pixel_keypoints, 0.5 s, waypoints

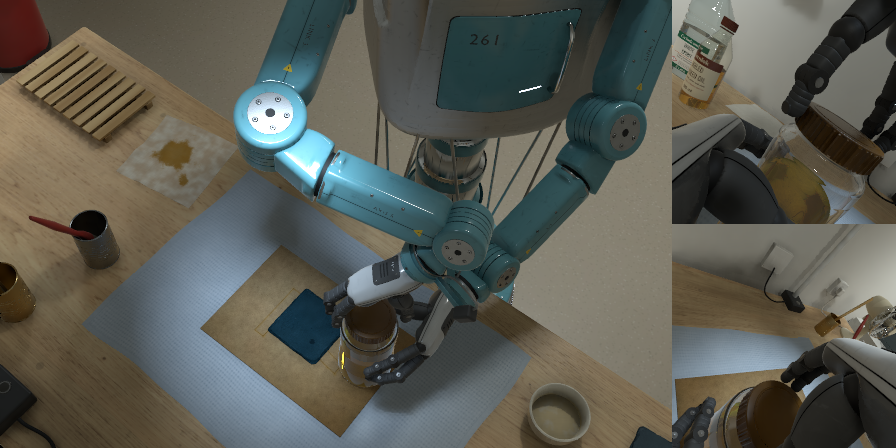R 51 134 1108, -2 55 83, -100 0 -2, 84, tips 13 -2 124, 22 97 125, 4 97 125. L 54 175 1179, -97 16 20, -2 -84 54, 96, tips 15 9 124, 21 -103 125, 4 -104 126. Camera 1182, 2 -55 -84

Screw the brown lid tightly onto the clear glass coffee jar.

R543545455578611460496612459t502489499i500508499m500509500 L652639481570604482576710481t501504499i500498500m500497500
